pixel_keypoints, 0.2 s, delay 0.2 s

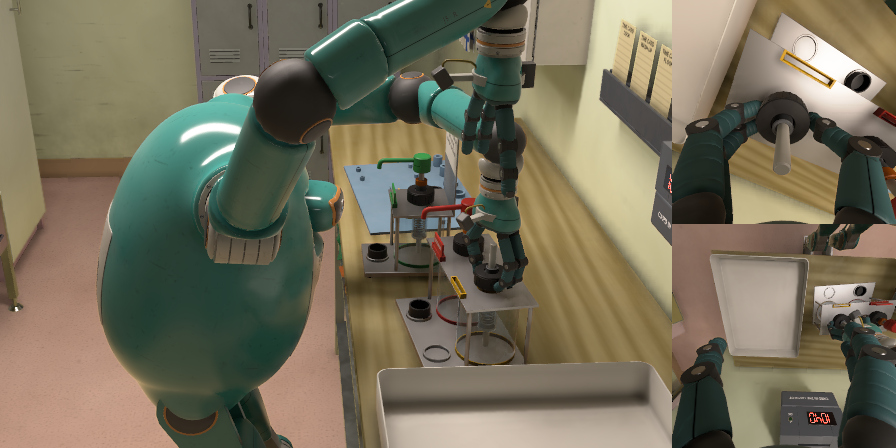R 202 -80 1136, 0 90 43, -13 -43 89, 126, tips 0 -75 146, 12 74 147, -12 74 147. L 259 84 1453, 0 91 42, -55 -35 76, 45, tips 0 31 145, 12 -31 146, -12 -31 146. Base. Camera 868, 0 -90 -43

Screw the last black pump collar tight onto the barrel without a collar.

R660274500 L658475501640560503667586498t500504500i500496500m500496500 B500500500
